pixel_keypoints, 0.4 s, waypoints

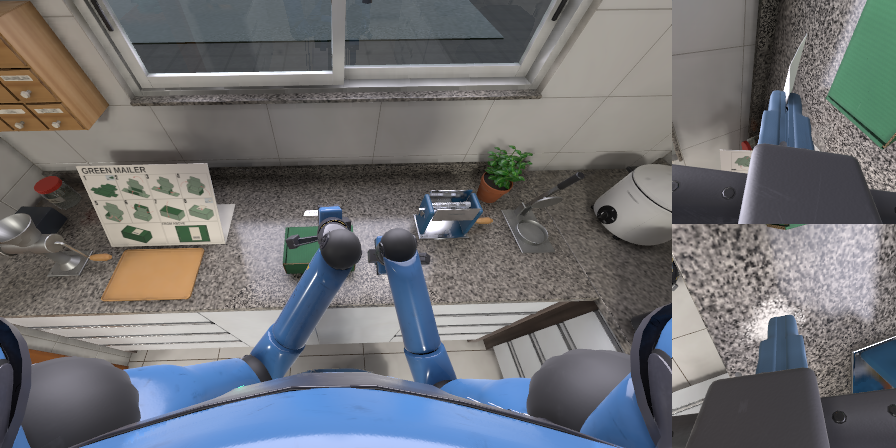R 129 110 767, -1 29 96, -3 -96 29, 0. L -31 -24 689, -18 -31 93, 2 95 32, 0. Base. Head -1 56. Camera 850, 0 -57 -82

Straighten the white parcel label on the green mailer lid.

R550543500542559500541549500 L494508501487492503486478499 B500480500
